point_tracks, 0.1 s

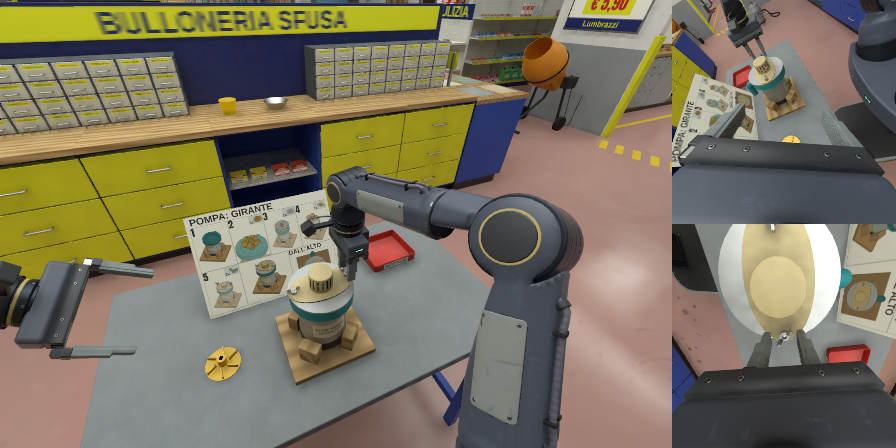R 25 108 700, 0 80 60, -39 -55 74, 36. L -318 136 470, 81 23 54, 9 87 -49, 110. Camera 739, 0 -80 -60
0: (346.8, 228.4, 0.628)
1: (350.7, 276.3, 0.679)
2: (340.9, 260.8, 0.720)
10: (32.8, 302.1, 0.404)
11: (124.6, 352.6, 0.437)
12: (145.0, 270.0, 0.502)

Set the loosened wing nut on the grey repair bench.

0: (347.2, 230.4, 0.631)
1: (350.0, 276.4, 0.686)
2: (342.0, 263.8, 0.719)
10: (32.5, 302.2, 0.404)
11: (124.4, 352.7, 0.437)
12: (144.8, 270.0, 0.501)
